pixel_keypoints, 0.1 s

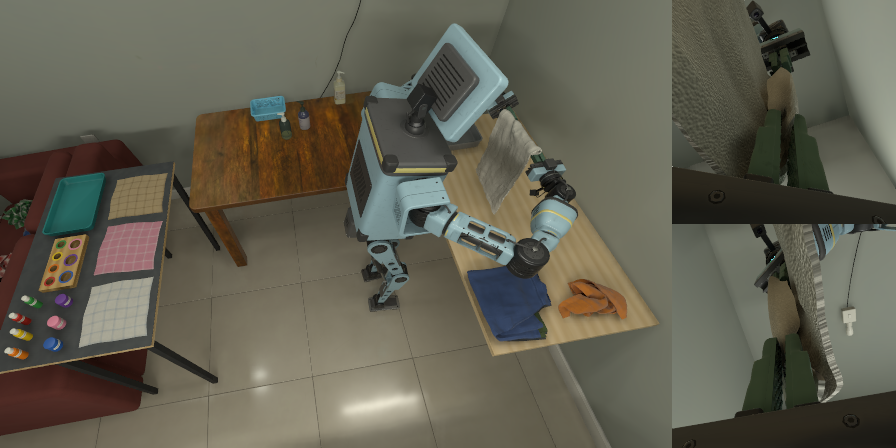R 733 -272 1305, -15 -86 50, -99 14 -4, 5. L 706 -418 1409, 16 79 -60, 79 -46 -40, 7. Base. Camera 2207, -4 -55 -83

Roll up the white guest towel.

R712427503699390503695390502 L662317502678342505674345500
